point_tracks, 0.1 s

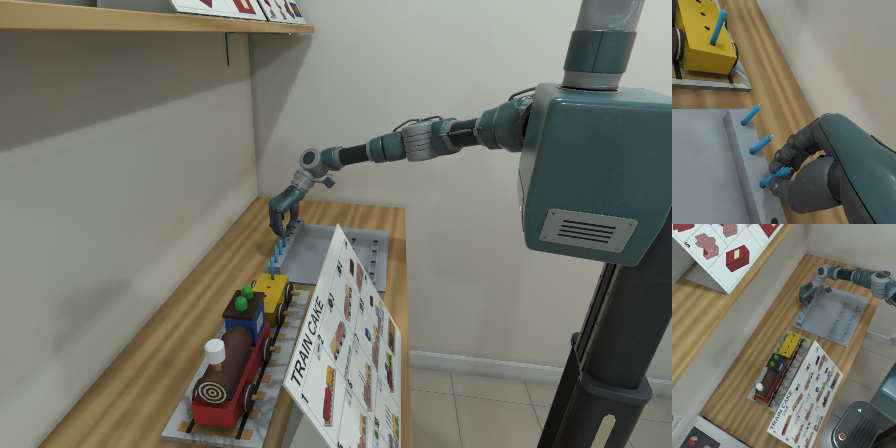R -151 27 1181, -8 92 39, -80 18 -58, 0, tips 15 38 124, 23 54 125, 7 51 125, -10 41 62, -21 40 56. Base. Camera 615, 3 -90 -43
0: (284.5, 193.2, 1.135)
1: (286.3, 231.5, 1.187)
2: (280.4, 232.8, 1.175)
3: (0.015, 0.038, 0.124)
4: (0.023, 0.054, 0.125)
5: (0.007, 0.051, 0.125)
6: (-0.010, 0.041, 0.062)
7: (-0.021, 0.040, 0.056)
base: (0.000, 0.000, 0.000)

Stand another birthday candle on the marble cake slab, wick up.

0: (285.1, 183.4, 1.118)
1: (286.9, 222.7, 1.171)
2: (280.8, 224.0, 1.159)
3: (0.016, 0.041, 0.123)
4: (0.023, 0.052, 0.125)
5: (0.006, 0.050, 0.125)
